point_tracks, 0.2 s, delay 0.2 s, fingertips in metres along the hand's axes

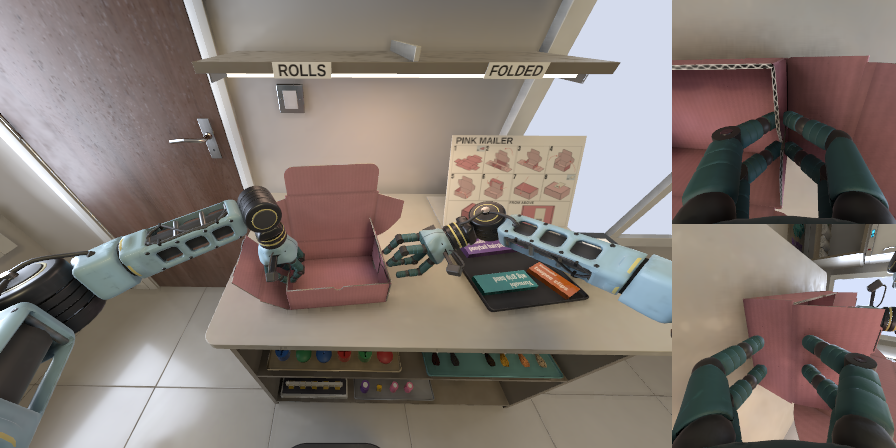R 146 95 556, -83 45 33, -56 -60 -57, 39, tips 18 -28 131, 19 27 131, -19 28 131, -19 -28 131. L -119 125 573, 10 69 72, -99 12 3, 0, tips 20 5 128, 19 -9 130, -19 -7 129, -19 7 129. Base. Head 0 41. Camera 524, 0 -75 -66
0: (441.2, 240.6, 0.517)
1: (398.3, 267.0, 0.573)
2: (388.7, 255.2, 0.539)
3 thumb: (0.018, -0.028, 0.131)
4 index: (0.019, 0.027, 0.131)
5 middle: (-0.019, 0.028, 0.131)
6 ring: (-0.019, -0.028, 0.131)
10: (274.5, 242.2, 0.487)
11: (284.5, 272.1, 0.573)
12: (292.2, 271.3, 0.573)
13 thumb: (0.020, 0.005, 0.128)
14 index: (0.019, -0.009, 0.130)
15 middle: (-0.019, -0.007, 0.129)
16 ring: (-0.019, 0.007, 0.129)
base: (0.000, 0.000, 0.000)
head: (0.000, 0.720)

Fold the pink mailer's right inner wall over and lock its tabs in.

0: (426.8, 237.5, 0.501)
1: (388.7, 266.6, 0.568)
2: (375.0, 256.0, 0.534)
4 index: (0.019, 0.029, 0.132)
5 middle: (-0.019, 0.029, 0.131)
10: (274.7, 242.6, 0.487)
11: (284.6, 272.2, 0.574)
12: (292.3, 271.4, 0.573)
13 thumb: (0.020, -0.002, 0.124)
14 index: (0.019, 0.002, 0.126)
15 middle: (-0.019, 0.008, 0.121)
16 ring: (-0.019, -0.009, 0.120)
head: (0.003, 0.721)
